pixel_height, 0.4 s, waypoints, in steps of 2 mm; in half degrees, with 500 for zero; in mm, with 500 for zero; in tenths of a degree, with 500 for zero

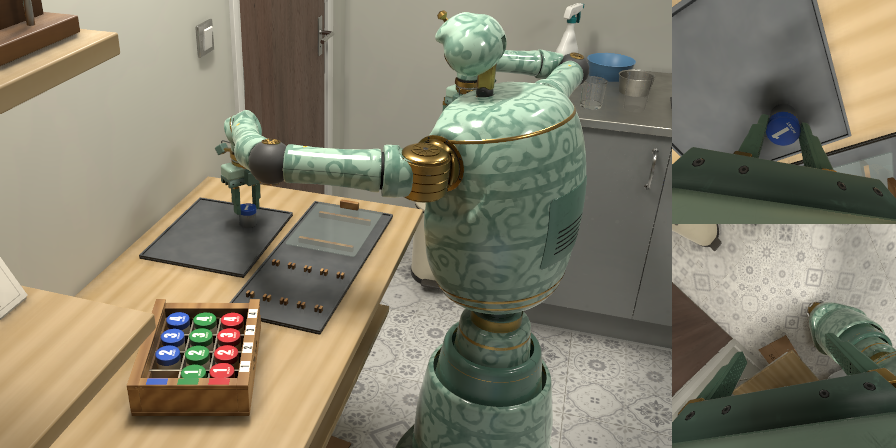R 366 830 2059, 0 100 0, 72 0 -70, 110. L -220 910 1743, -1 100 0, 82 1 57, 43. Base. Camera 1820, 0 48 88, 100 -1 0

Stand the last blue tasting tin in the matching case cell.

R462130495 L243186486500501500490 B500500500
